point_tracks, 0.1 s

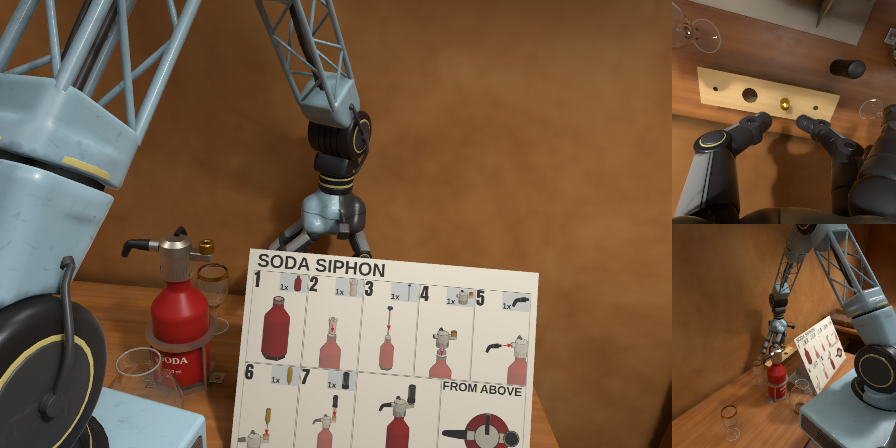R -14 100 979, -7 91 41, -99 -2 -14, 32, tips 0 -28 176, 30 125 157, 0 27 178, -30 124 157. Camera 632, 7 -90 -43
0: (332.1, 217.5, 0.930)
1: (341.2, 276.5, 0.983)
2: (313.6, 276.3, 0.976)
3: (0.000, -0.028, 0.176)
4: (0.030, 0.125, 0.157)
5: (0.000, 0.027, 0.178)
6: (-0.030, 0.124, 0.157)

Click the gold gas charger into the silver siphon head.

0: (334.8, 225.5, 0.932)
1: (342.5, 283.1, 0.987)
2: (314.8, 282.5, 0.980)
3: (0.000, -0.029, 0.175)
4: (0.030, 0.124, 0.157)
